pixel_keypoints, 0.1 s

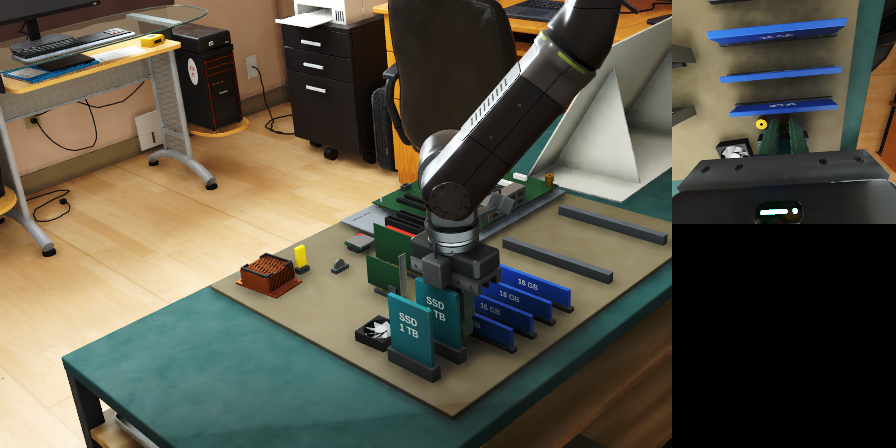R 160 131 1163, 10 90 43, 68 26 -69, 14. Base. Camera 670, -10 -90 -43

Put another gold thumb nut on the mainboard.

R615492488613612485625619493 B500500500
